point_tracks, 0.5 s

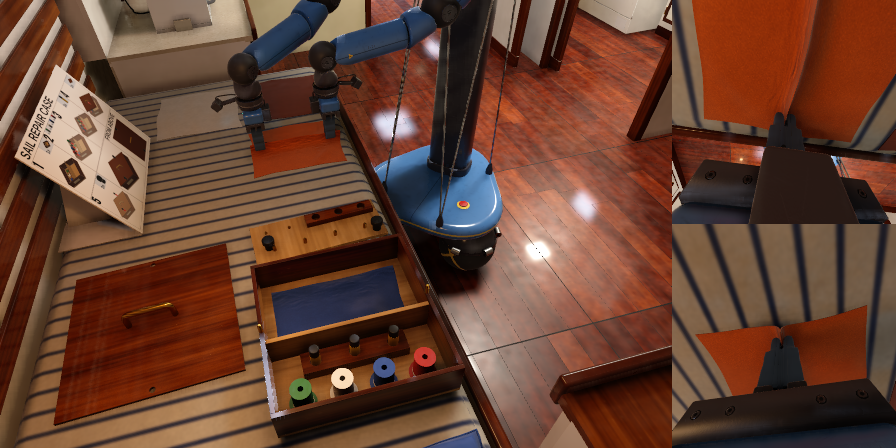R -213 -221 1284, 7 71 70, -22 -67 71, 2. L -18 -259 1306, 6 71 70, -22 -68 70, 2. Base. Camera 1484, -7 -71 -70
0: (250.2, 105.5, 1.200)
1: (258.9, 146.0, 1.276)
2: (258.1, 141.6, 1.292)
10: (325.6, 93.4, 1.221)
11: (328.0, 129.7, 1.313)
12: (329.6, 133.9, 1.298)
base: (0.000, 0.000, 0.000)

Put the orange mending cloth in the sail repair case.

0: (244.3, 81.2, 1.151)
1: (254.2, 124.8, 1.227)
2: (253.4, 120.4, 1.243)
10: (323.2, 68.7, 1.173)
11: (326.1, 108.2, 1.265)
12: (327.8, 112.2, 1.250)
